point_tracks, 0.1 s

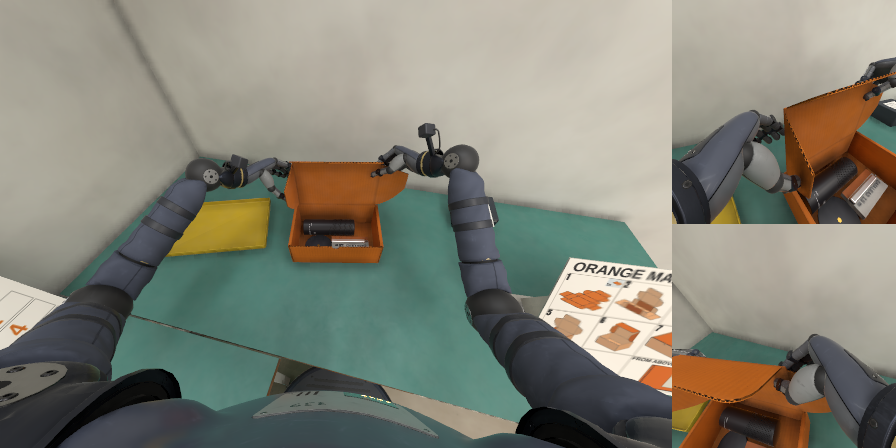R 110 -150 639, -77 37 52, 4 -79 61, 0, tips 16 37 123, 21 49 124, 4 50 124, -12 49 122, -28 50 110. L -133 -111 652, 64 47 61, -23 87 -43, 67, tips 12 -6 125, 21 -88 126, 4 -88 125, -13 -88 122, -27 -91 109. Base. Head 5 52. Camera 630, 0 -62 -78
0: (413.6, 147.5, 0.576)
1: (373.8, 172.7, 0.633)
2: (373.3, 168.2, 0.645)
3: (0.016, 0.037, 0.123)
4: (0.021, 0.049, 0.124)
5: (0.004, 0.050, 0.124)
6: (-0.012, 0.049, 0.122)
7: (-0.028, 0.050, 0.110)
10: (254.0, 158.4, 0.579)
11: (284.6, 197.2, 0.634)
12: (294.0, 173.3, 0.671)
13: (0.012, -0.006, 0.125)
14: (0.021, -0.088, 0.126)
15: (0.004, -0.088, 0.125)
16: (-0.013, -0.088, 0.122)
17: (-0.027, -0.091, 0.109)
base: (0.000, 0.000, 0.000)
head: (0.080, 0.902)

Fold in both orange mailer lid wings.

0: (414.0, 147.4, 0.576)
1: (374.2, 172.6, 0.632)
2: (373.7, 168.1, 0.645)
3: (0.018, 0.067, 0.109)
4: (0.019, 0.032, 0.115)
5: (0.005, 0.043, 0.120)
6: (-0.011, 0.042, 0.119)
7: (-0.028, 0.050, 0.109)
10: (261.0, 157.0, 0.574)
11: (290.8, 196.6, 0.627)
12: (300.0, 172.9, 0.666)
13: (0.015, -0.007, 0.125)
14: (0.021, -0.087, 0.126)
15: (0.004, -0.087, 0.125)
16: (-0.012, -0.088, 0.122)
17: (-0.027, -0.090, 0.109)
